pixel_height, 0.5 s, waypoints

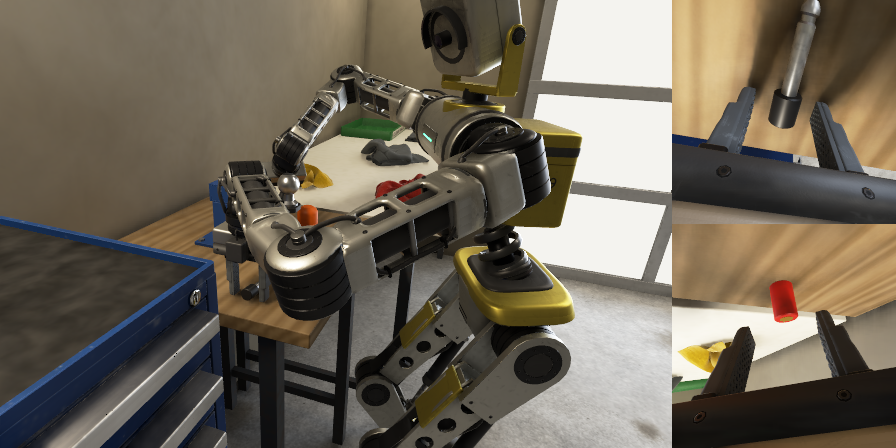R -151 359 1134, -29 70 65, -92 0 -40, 55. L -140 410 694, 0 100 1, 94 0 -34, 50. Base. Camera 426, 2 37 93, 100 -4 0

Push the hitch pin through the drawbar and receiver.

R274190068 L248290016499501500450 B499500500
